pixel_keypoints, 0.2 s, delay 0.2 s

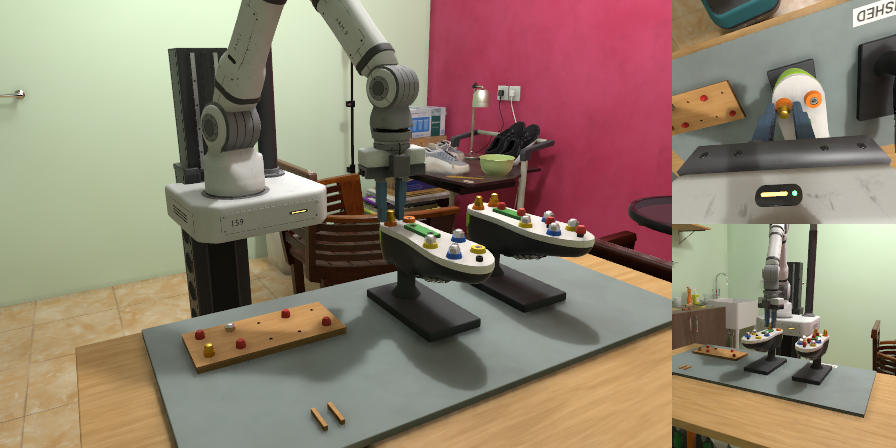R 100 -19 932, 2 95 30, 95 -11 28, 22. Base. Camera 445, -2 -95 -30

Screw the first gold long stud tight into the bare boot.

R554386500550488486557479514 B500500500
